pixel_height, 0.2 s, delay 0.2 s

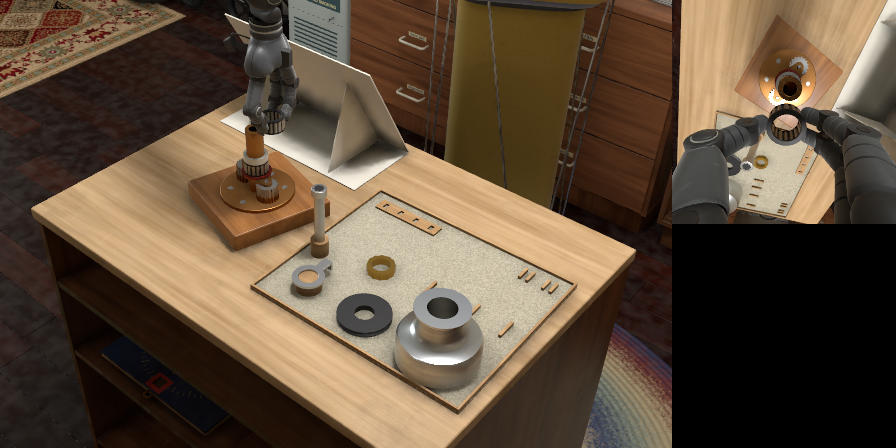R -123 939 1514, 0 100 0, 44 0 90, 39, tips 0 -31 176, 15 30 177, -15 32 178. Base. Camera 1175, 0 62 78, 100 0 0

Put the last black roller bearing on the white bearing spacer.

R252113230501500501486t500516495i500487497m500486496 B500500500
